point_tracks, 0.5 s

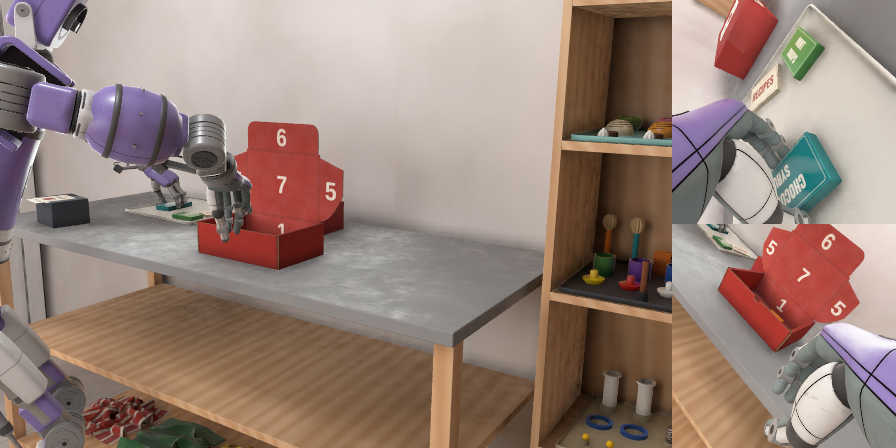R -197 12 1255, 2 93 37, 20 -37 91, 24, tips 15 27 124, 24 67 125, 6 66 125, -10 41 66. L -532 -68 2224, 20 83 51, -87 -9 49, 50, tips 15 -14 125, 23 -79 125, 6 -79 125, -10 -41 59. Base. Camera 433, 1 -98 -21
0: (222.0, 166.6, 1.211)
1: (223.3, 233.9, 1.236)
2: (231.6, 224.9, 1.275)
3: (0.015, 0.027, 0.124)
4: (0.024, 0.067, 0.125)
5: (0.006, 0.066, 0.125)
6: (-0.010, 0.041, 0.066)
10: (158.6, 170.0, 2.162)
11: (163.1, 201.4, 2.241)
12: (179.1, 203.0, 2.207)
13: (0.015, -0.014, 0.125)
14: (0.023, -0.079, 0.125)
15: (0.006, -0.079, 0.125)
16: (-0.010, -0.041, 0.059)
base: (0.000, 0.000, 0.000)

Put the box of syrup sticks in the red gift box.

0: (222.0, 166.5, 1.211)
1: (223.3, 233.7, 1.236)
2: (231.6, 224.8, 1.275)
10: (159.0, 146.5, 2.126)
11: (165.0, 179.4, 2.202)
12: (178.0, 180.5, 2.175)
13: (0.015, -0.028, 0.123)
14: (0.023, -0.070, 0.125)
15: (0.006, -0.072, 0.124)
16: (-0.010, -0.042, 0.056)
